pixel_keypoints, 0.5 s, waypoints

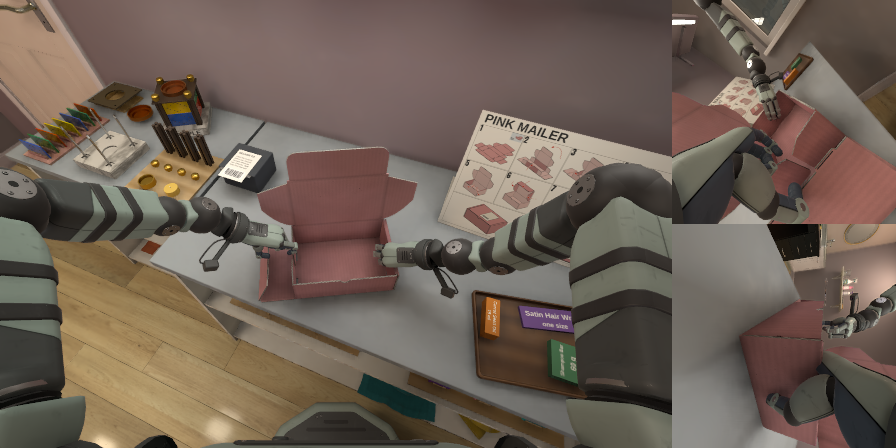R 128 78 777, -10 -1 99, -99 5 -10, 4, tips 15 32 103, 20 47 104, 4 49 103, -10 49 102. L -131 74 730, 17 55 82, -98 17 10, 25, tips 12 -14 91, 13 -66 92, 5 -37 63, -8 -34 55. Base. Head 0 54. Camera 710, 0 -58 -81

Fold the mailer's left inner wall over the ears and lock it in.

R565560516553550513547550514t502526487i497486493m500495498r500497499 L416509512427551509441548511t501495500i501509500m500500500r500500500 B500500500
